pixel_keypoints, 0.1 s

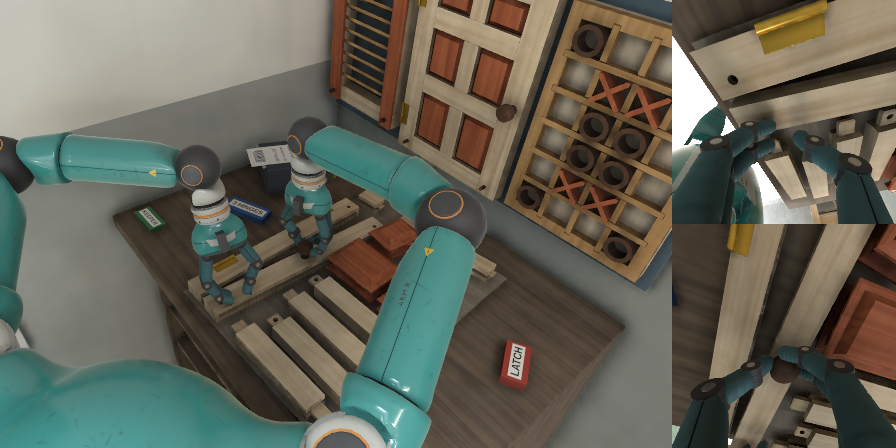R -56 37 996, -5 77 64, 90 31 -30, 13, tips 0 -19 143, 12 2 143, -12 20 147. L -176 118 901, 17 88 44, 91 -31 27, 18, tips 0 18 146, 12 -17 147, -12 -17 147. Base. Camera 742, 6 -76 -65

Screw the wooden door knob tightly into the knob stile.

R471454500462523501479532499t500498500i500502500m500501500 L382509500t500500500i500500500m500500500 B500500500
